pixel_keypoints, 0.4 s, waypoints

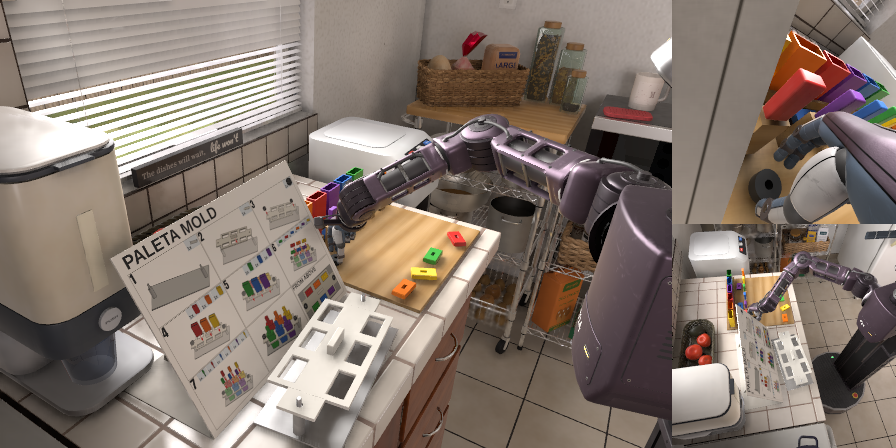R 3 64 1145, -4 88 48, -23 -47 85, 37, tips 13 15 105, 20 64 106, 6 65 106, -8 34 55, -18 33 50. Base. Camera 643, 3 -88 -48

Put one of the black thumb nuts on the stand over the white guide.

R503476505502553512498541497t500510500i500489500m500490500r500500500l500500500 B500500500
